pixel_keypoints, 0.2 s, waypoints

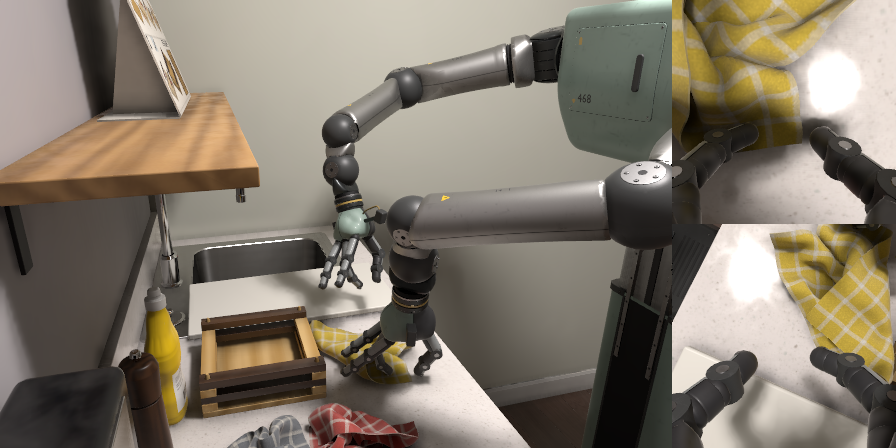R 64 113 1012, 23 97 -5, -71 13 -69, 37, tips 0 -28 145, 23 101 130, 0 26 146, -23 102 129. L 120 256 864, 0 87 49, 100 1 -3, 36, tips 0 28 145, 23 -103 129, 0 -26 147, -23 -103 129. Base. Camera 1465, -1 -94 -33

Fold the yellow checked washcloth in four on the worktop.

R516496500539575502519584498t500499500i500502499m500500500r500500500 L571637502584716502549715502t500500500i500501500m500500500r500501500 B500500500
